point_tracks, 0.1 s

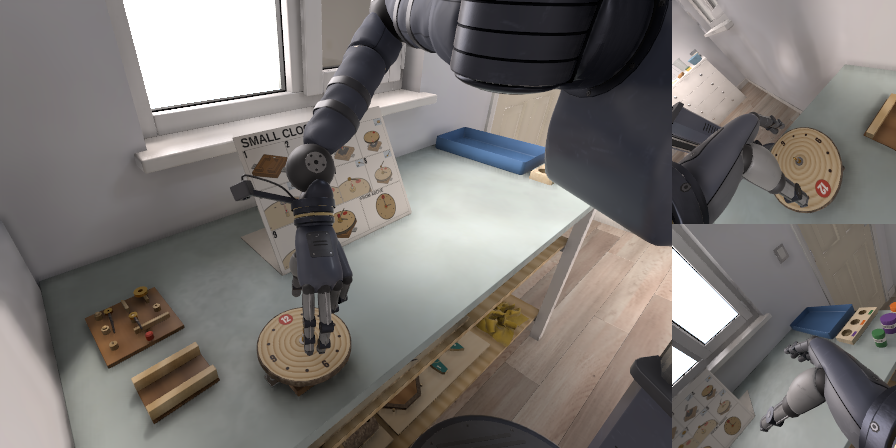R 554 -213 806, -93 14 35, 25 -48 84, 96, tips 15 -12 123, 21 106 124, 4 106 125, -13 107 122, -28 104 102. L -46 138 546, -13 87 48, -31 -50 81, 96, tips 15 12 123, 24 -106 124, 6 -106 125, -9 -40 66, -21 -39 59. Base. Camera 497, 0 -85 -52
0: (650.3, 114.1, 0.763)
1: (593.1, 134.2, 0.757)
2: (575.8, 120.9, 0.854)
3: (0.015, -0.012, 0.123)
4: (0.021, 0.106, 0.124)
5: (0.004, 0.106, 0.125)
6: (-0.013, 0.107, 0.122)
7: (-0.028, 0.104, 0.102)
10: (312.7, 248.6, 0.488)
11: (296.0, 289.9, 0.593)
12: (314.6, 344.4, 0.499)
13: (0.015, 0.012, 0.123)
14: (0.024, -0.106, 0.124)
15: (0.006, -0.106, 0.125)
16: (-0.009, -0.040, 0.066)
17: (-0.021, -0.039, 0.059)
base: (0.000, 0.000, 0.000)

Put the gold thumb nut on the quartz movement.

10: (305.1, 248.9, 0.485)
11: (290.6, 290.8, 0.587)
12: (305.8, 340.2, 0.505)
13: (0.015, 0.000, 0.124)
14: (0.024, -0.091, 0.125)
15: (0.006, -0.096, 0.125)
16: (-0.010, -0.040, 0.066)
